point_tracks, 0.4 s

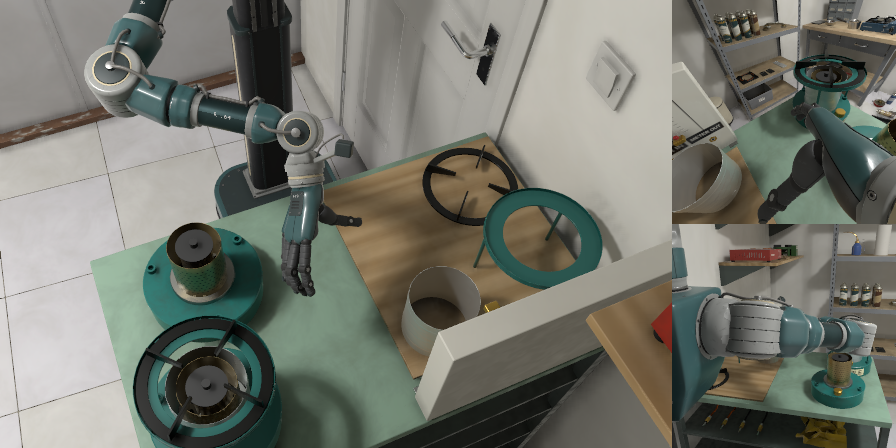R 1 59 1178, 53 69 50, -52 73 -44, 96, tips 15 -31 112, 21 125 111, 4 126 112, -13 126 109, -29 121 88. Base. Camera 1212, 3 -55 -84
0: (295.9, 208.7, 1.118)
1: (353.0, 232.9, 1.204)
2: (317.1, 284.2, 1.152)
3: (0.015, -0.031, 0.112)
4: (0.021, 0.125, 0.111)
5: (0.004, 0.126, 0.112)
6: (-0.013, 0.126, 0.109)
7: (-0.029, 0.121, 0.088)
base: (0.000, 0.000, 0.000)

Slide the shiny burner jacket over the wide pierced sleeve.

0: (360.1, 228.3, 1.114)
1: (411.6, 245.1, 1.205)
2: (387.0, 300.5, 1.150)
3: (0.015, -0.032, 0.111)
5: (0.004, 0.125, 0.112)
6: (-0.013, 0.125, 0.109)
